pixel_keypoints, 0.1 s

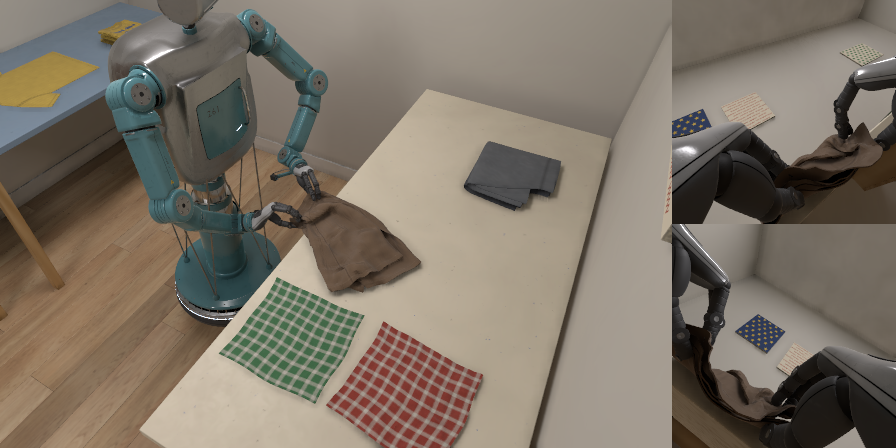R -125 -10 1521, 94 33 0, 23 -65 -73, 22, tips 16 26 125, 21 63 125, 5 64 125. L -70 -90 1598, 42 89 -17, -26 30 92, 2, tips 16 -37 125, 22 -53 126, 6 -54 126. Base. Camera 1852, 0 -71 -71

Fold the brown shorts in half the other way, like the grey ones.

R424476501459500499461489503t499505500i500495500m499496500 L463411500477459497479457503t502468485i496525488m499514493 B500500500
